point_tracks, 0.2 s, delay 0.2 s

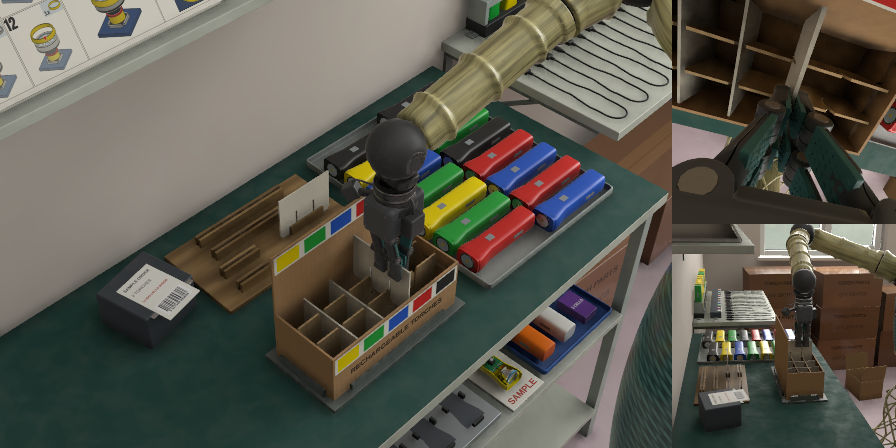R 87 62 1606, 1 73 69, 71 -49 51, 2. Base. Camera 2108, -1 -72 -69
0: (392.8, 206.0, 1.523)
1: (385.6, 266.1, 1.600)
2: (395.1, 258.9, 1.612)
base: (0.000, 0.000, 0.000)

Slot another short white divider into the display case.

0: (392.1, 231.0, 1.559)
1: (385.5, 288.3, 1.637)
2: (394.0, 281.7, 1.647)
